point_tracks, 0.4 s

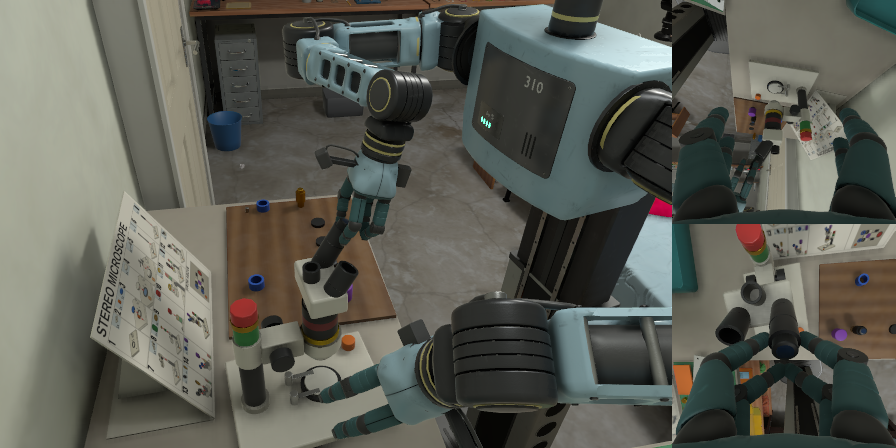R 28 12 786, -26 83 49, -15 -53 83, 25, tips 19 -20 130, 19 21 131, -19 6 126, -19 -5 126. L 58 178 546, -26 39 88, -89 26 -38, 112, tips 19 66 131, 19 -66 131, -19 -66 131, -19 66 131. Base. Camera 811, 1 -81 -59
0: (375.8, 162.1, 0.728)
1: (355.6, 238.6, 0.768)
2: (350.4, 223.0, 0.805)
3: (0.019, -0.020, 0.130)
4: (0.019, 0.021, 0.131)
5: (-0.019, 0.006, 0.126)
6: (-0.019, -0.005, 0.126)
10: (437.4, 373.0, 0.440)
11: (334.9, 411.6, 0.521)
12: (437.9, 364.5, 0.571)
13: (0.019, 0.066, 0.131)
14: (0.019, -0.066, 0.131)
15: (-0.019, -0.066, 0.131)
16: (-0.019, 0.066, 0.131)
base: (0.000, 0.000, 0.000)

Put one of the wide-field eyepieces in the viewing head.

0: (383.4, 150.3, 0.719)
1: (363.7, 231.2, 0.752)
2: (356.1, 210.3, 0.803)
3: (0.019, -0.031, 0.130)
4: (0.019, 0.029, 0.131)
5: (-0.019, 0.022, 0.129)
6: (-0.019, -0.023, 0.129)
10: (436.6, 373.3, 0.440)
11: (334.3, 411.9, 0.521)
12: (437.3, 364.7, 0.571)
